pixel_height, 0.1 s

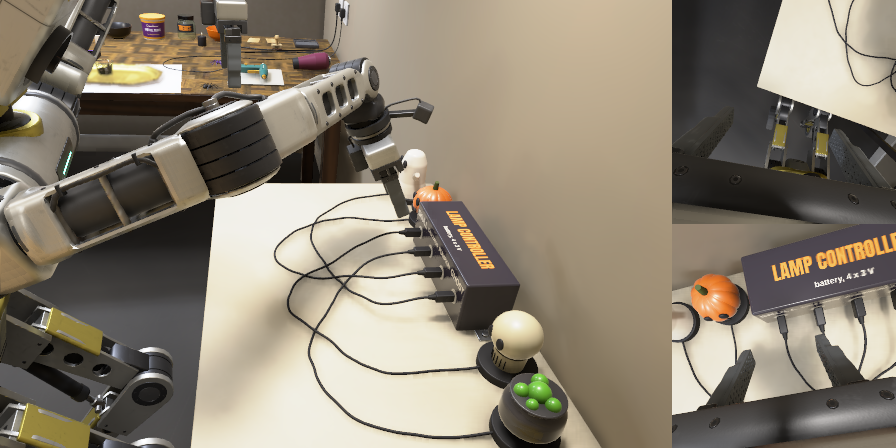R 129 408 766, 42 90 6, 14 0 -99, 70. L -165 263 921, 0 100 0, 27 0 -96, 110. Base. Camera 519, 4 52 85, 100 -7 0

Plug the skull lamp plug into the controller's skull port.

R380177146499500501538 B500500500
